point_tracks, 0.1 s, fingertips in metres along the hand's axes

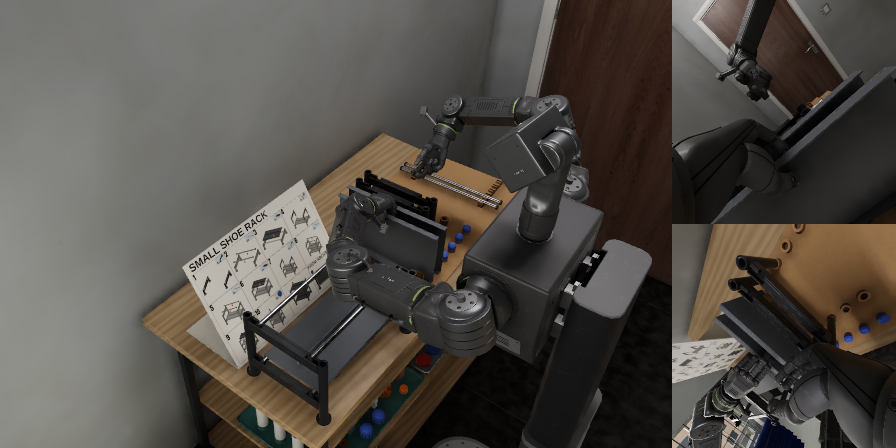R 217 -152 1861, -58 52 -63, -2 76 65, 19, tips 12 23 104, 20 55 106, 5 55 105, -8 34 56, -18 33 50. L 140 -14 1879, 20 51 84, -54 77 -34, 16, tips 13 -26 105, 19 -55 105, 4 -54 106, -8 -34 56, -18 -33 50. Base. Camera 1407, 0 -74 -67
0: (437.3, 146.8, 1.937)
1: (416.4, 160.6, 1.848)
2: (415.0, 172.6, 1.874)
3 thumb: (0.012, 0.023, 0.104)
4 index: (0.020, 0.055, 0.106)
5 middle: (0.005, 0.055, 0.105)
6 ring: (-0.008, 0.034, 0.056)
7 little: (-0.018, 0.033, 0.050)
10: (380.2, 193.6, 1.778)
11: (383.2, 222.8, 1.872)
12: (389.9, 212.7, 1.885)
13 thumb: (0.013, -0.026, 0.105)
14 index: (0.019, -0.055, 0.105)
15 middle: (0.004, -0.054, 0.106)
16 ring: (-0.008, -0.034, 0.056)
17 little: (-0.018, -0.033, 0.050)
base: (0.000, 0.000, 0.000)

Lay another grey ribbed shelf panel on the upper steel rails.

0: (437.4, 146.8, 1.937)
1: (416.4, 160.7, 1.849)
2: (415.0, 172.6, 1.874)
3 thumb: (0.013, 0.023, 0.104)
4 index: (0.020, 0.056, 0.105)
10: (380.3, 193.6, 1.778)
11: (384.7, 220.5, 1.875)
12: (388.5, 214.9, 1.882)
13 thumb: (0.015, -0.036, 0.104)
14 index: (0.018, -0.047, 0.106)
15 middle: (0.003, -0.048, 0.105)
16 ring: (-0.009, -0.034, 0.055)
